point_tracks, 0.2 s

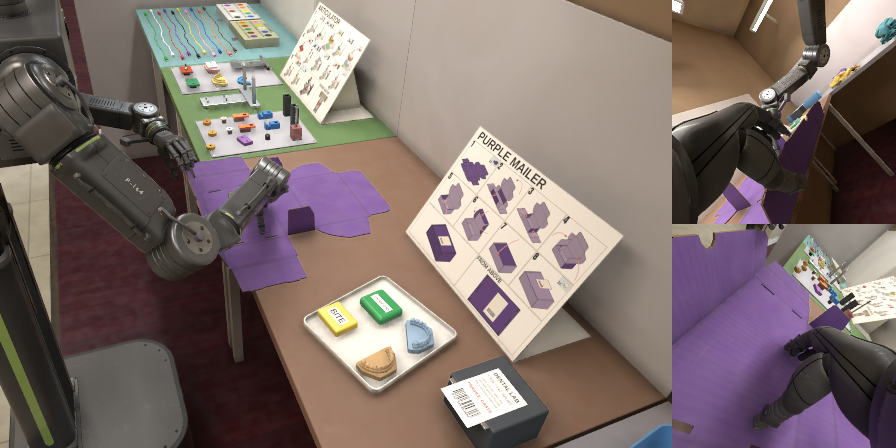R -185 -15 1339, -6 79 61, -24 -60 76, 81, tips 13 -10 103, 18 89 104, 4 89 105, -11 90 102, -24 88 86. L -392 -132 1391, 41 91 4, -52 20 83, 57, tips 12 -4 104, 17 -74 106, 3 -75 105, -10 -74 102, -23 -75 92. Base. Camera 807, 6 -80 -59
0: (256.7, 174.6, 1.266)
1: (261.0, 229.5, 1.301)
2: (255.2, 204.6, 1.378)
3: (0.013, -0.010, 0.103)
4: (0.018, 0.089, 0.104)
5: (0.004, 0.089, 0.105)
6: (-0.011, 0.090, 0.102)
7: (-0.024, 0.088, 0.086)
10: (158.0, 126.1, 1.386)
11: (173.8, 174.4, 1.423)
12: (182.7, 165.9, 1.359)
13: (0.012, -0.004, 0.104)
14: (0.017, -0.074, 0.106)
15: (0.003, -0.075, 0.105)
16: (-0.010, -0.074, 0.102)
17: (-0.023, -0.075, 0.092)
base: (0.000, 0.000, 0.000)

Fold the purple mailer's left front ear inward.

0: (256.8, 176.5, 1.271)
1: (260.9, 231.4, 1.303)
2: (255.2, 207.2, 1.380)
3: (0.013, -0.011, 0.103)
4: (0.018, 0.089, 0.105)
5: (0.004, 0.084, 0.107)
6: (-0.010, 0.090, 0.102)
10: (163.2, 124.3, 1.393)
11: (178.2, 172.7, 1.429)
12: (186.8, 164.2, 1.364)
15: (0.003, -0.074, 0.105)
17: (-0.023, -0.076, 0.091)
